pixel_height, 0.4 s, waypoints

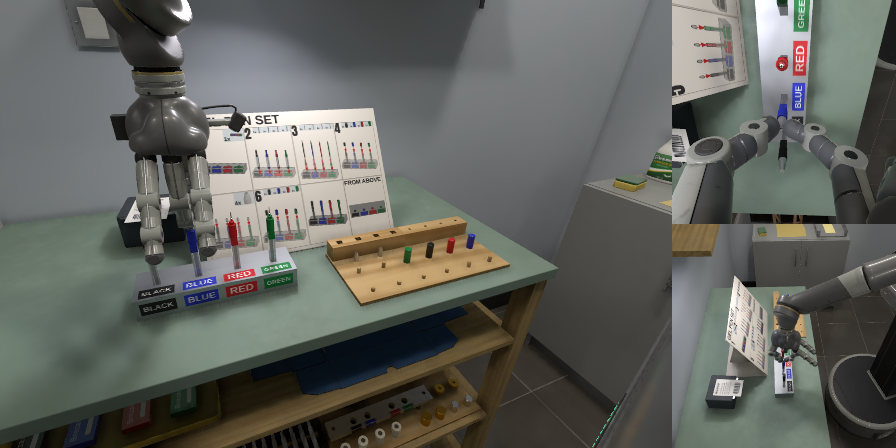R -224 233 471, -1 100 3, 33 3 -94, 2, tips 0 -17 176, 30 125 157, 0 9 176, -30 125 157. Camera 389, 1 46 89, 100 -3 0

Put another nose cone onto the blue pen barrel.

R186214155500498500509t500495500i500499501m500505500r500501501
